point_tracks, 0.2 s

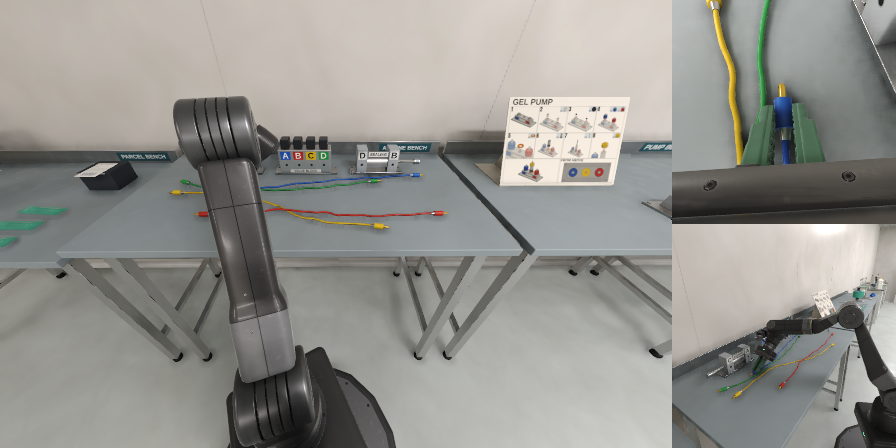R -384 -147 808, -71 47 52, 15 -62 77, 14. Base. Camera 416, 0 -77 -63
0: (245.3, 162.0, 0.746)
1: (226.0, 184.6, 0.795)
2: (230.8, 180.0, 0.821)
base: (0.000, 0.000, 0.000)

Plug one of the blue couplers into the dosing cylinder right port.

0: (245.2, 161.2, 0.743)
1: (227.0, 182.8, 0.799)
2: (229.9, 180.2, 0.814)
